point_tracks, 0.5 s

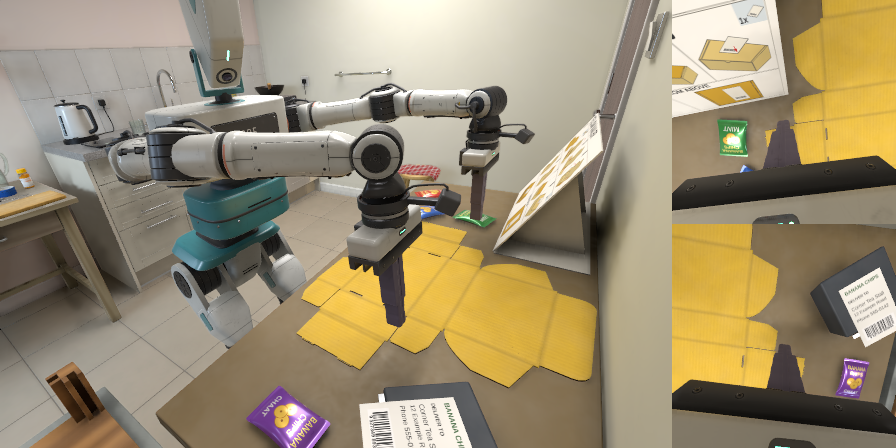R 93 144 509, 16 91 39, -60 40 -69, 0. L 344 -24 797, 10 90 43, -60 40 -69, 0. Camera 451, -7 -89 -45
0: (387.6, 247.8, 0.461)
1: (397.7, 311.3, 0.515)
2: (391.7, 318.9, 0.502)
10: (479.6, 165.5, 0.745)
11: (474.0, 214.7, 0.790)
12: (476.5, 211.6, 0.804)

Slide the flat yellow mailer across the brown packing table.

0: (387.5, 268.9, 0.478)
1: (397.4, 328.3, 0.532)
2: (391.5, 336.2, 0.518)
10: (477.6, 180.7, 0.762)
11: (472.3, 228.0, 0.806)
12: (474.7, 224.7, 0.820)
